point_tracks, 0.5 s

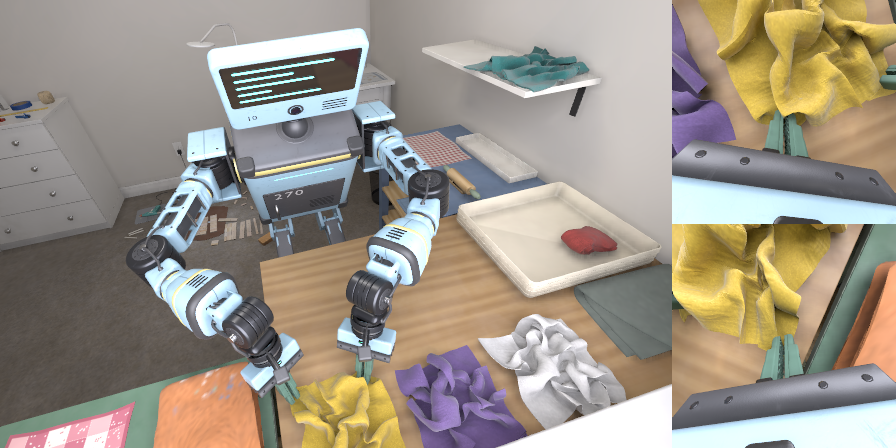R -93 358 706, 33 85 40, -66 52 -55, 4. L 59 326 724, -3 94 35, -93 -16 34, 5. Base. Camera 1488, -8 -77 -63
0: (267.1, 354.1, 0.657)
1: (294.9, 389.4, 0.712)
2: (286.4, 398.6, 0.699)
10: (366.0, 328.8, 0.682)
11: (357.1, 373.2, 0.728)
12: (368.1, 376.7, 0.720)
base: (0.000, 0.000, 0.000)

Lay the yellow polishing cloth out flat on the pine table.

0: (263.2, 341.9, 0.683)
1: (291.3, 374.1, 0.743)
2: (283.1, 384.4, 0.727)
10: (383.8, 303.6, 0.731)
11: (372.4, 344.8, 0.782)
12: (383.4, 349.3, 0.771)
